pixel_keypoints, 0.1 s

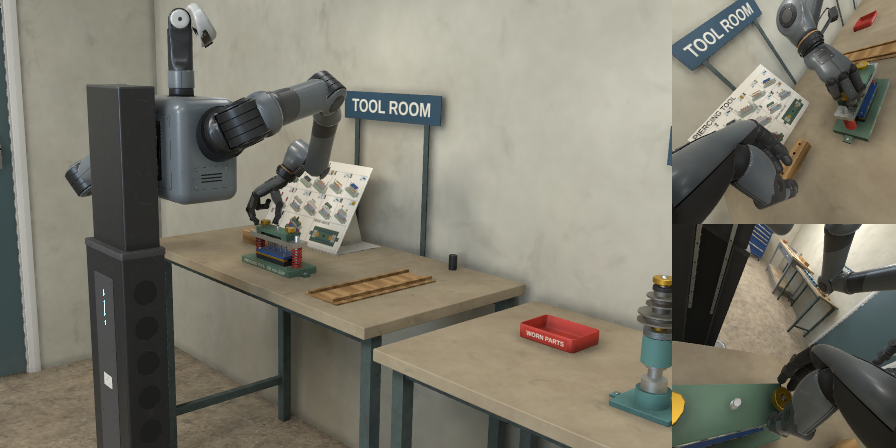R -208 -13 2323, 0 98 21, -100 1 -5, 40, tips 16 18 124, 26 75 124, 6 75 125, -13 41 67. L -375 -130 2471, -1 98 20, -98 3 -21, 18, tips 17 -29 124, 25 -64 125, 6 -64 125, -13 -40 67. Base. Camera 1393, 1 -98 -20

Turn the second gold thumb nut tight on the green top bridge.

R429432501437490505422492496t500505499i500497500m500495499r500500500 L381381500376437500385437500t500501500i500500500m500500500r500500500 B500500500
